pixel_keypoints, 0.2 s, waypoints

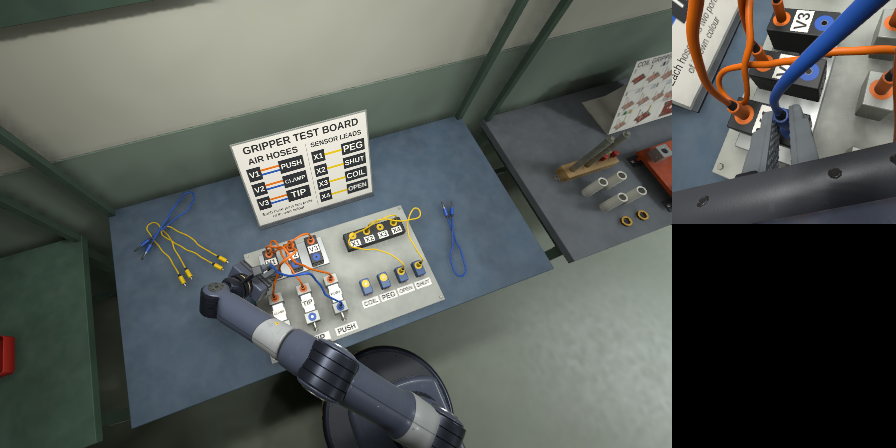R -196 135 1003, 44 -23 87, 77 60 -23, 13. Base. Camera 1086, 3 -39 -92

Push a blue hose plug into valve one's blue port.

R409590518433564515437570518 B499499500
